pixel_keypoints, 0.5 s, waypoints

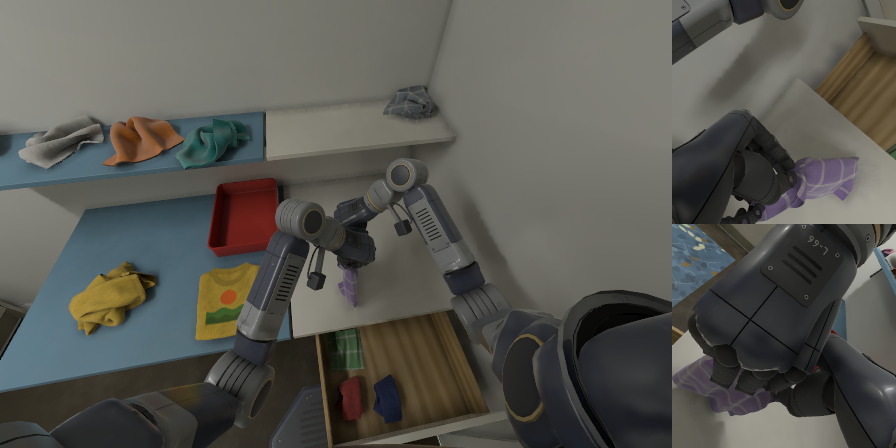R 33 40 672, -1 56 83, -99 10 -7, 0, tips 19 44 124, 20 59 124, 8 52 126, -13 50 121, -27 52 109. L 46 100 626, -3 47 88, -100 0 -3, 0, tips 13 -33 124, 17 -47 124, 4 -46 126, -12 -47 122, -27 -49 109. Base. Head -10 52. Camera 1519, 0 -61 -79

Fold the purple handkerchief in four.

R520480467520521472513523471t502536477i500481492m497487493r500500500l500500500 L534532464521561469529560471t504481494i502511495m501506497r500500500l500500500 B500500500
